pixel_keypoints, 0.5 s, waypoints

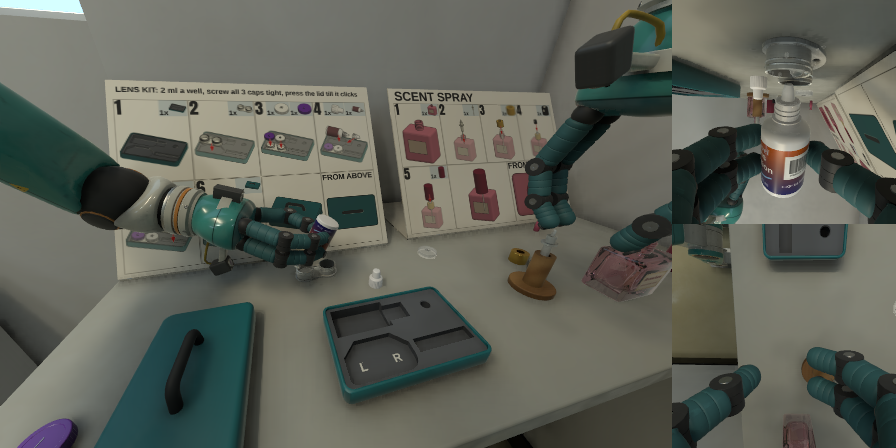R 228 -2 200, 0 90 43, -30 -41 86, 32, tips 0 -25 145, 12 24 147, -12 24 147. L -28 17 310, 96 20 22, -11 -43 89, 26, tips 0 22 145, 12 -21 146, -12 -21 146. Base. Head -14 26. Camera 216, 0 -90 -44

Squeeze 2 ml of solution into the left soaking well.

R840253501798519490716479509t500499500i500500500m500500500 L388491500479509481480526521t500488495i500511496m500509497 B499500500 E500499
